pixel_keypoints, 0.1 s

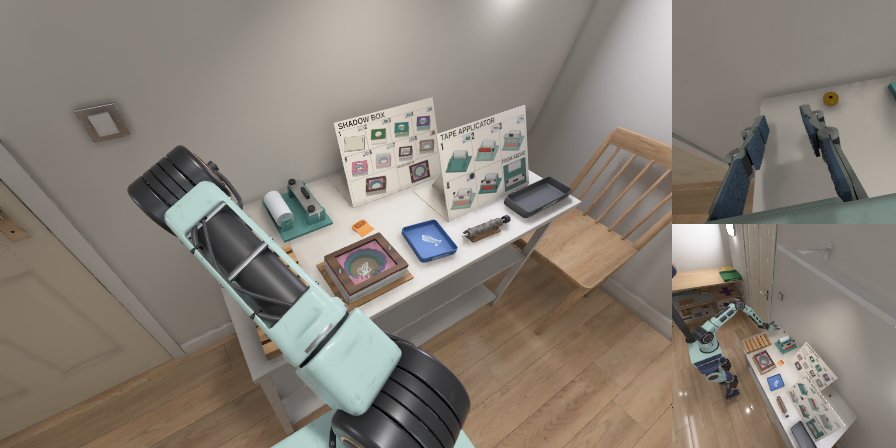R -377 -10 985, -49 -9 87, 81 -42 41, 46. Base. Head -29 46. Camera 768, 0 -70 -72

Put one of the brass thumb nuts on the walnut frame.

R395489515379490516399478514 B500500500
